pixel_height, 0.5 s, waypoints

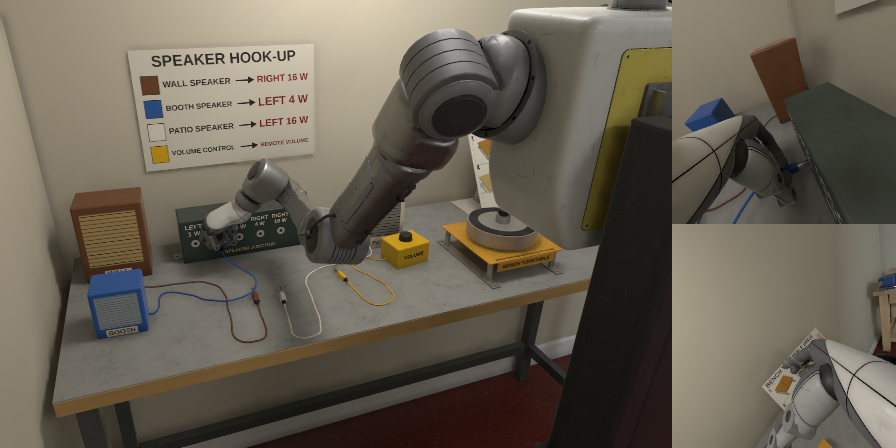R 509 215 1265, -73 50 47, 59 12 79, 104, tips 9 -10 133, 25 112 135, 7 113 135, -11 113 131. L -286 621 1147, -12 96 24, 91 1 42, 0, tips 18 -39 123, 19 -60 124, 7 -49 67, -11 -46 60. Base. Camera 675, 0 43 90, 100 -1 0

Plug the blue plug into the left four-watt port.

R547075461 L219245055500500500501t507468482i507527480m500500500r500500500 B500500500
